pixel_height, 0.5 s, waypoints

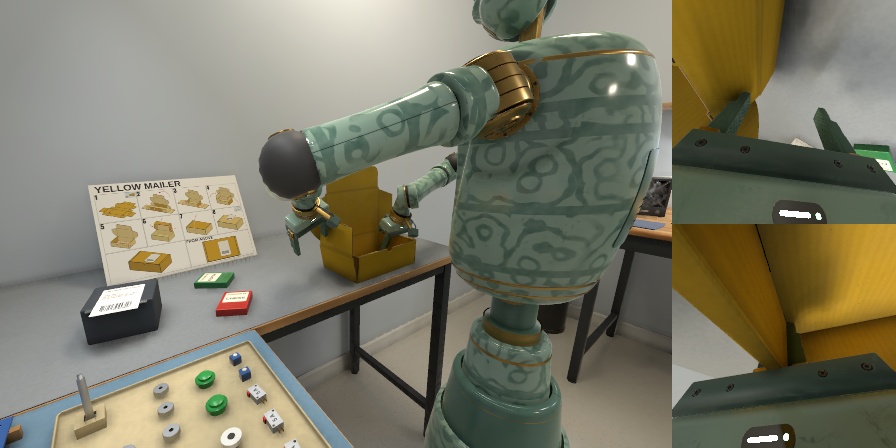R 169 352 1022, -25 91 34, -80 1 -60, 9. L -73 265 830, 2 84 55, -75 37 -55, 87. Base. Camera 374, 0 25 97, 100 1 0

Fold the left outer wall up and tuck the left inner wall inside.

R385248015503500502491 L331238099496497519514 B500500500
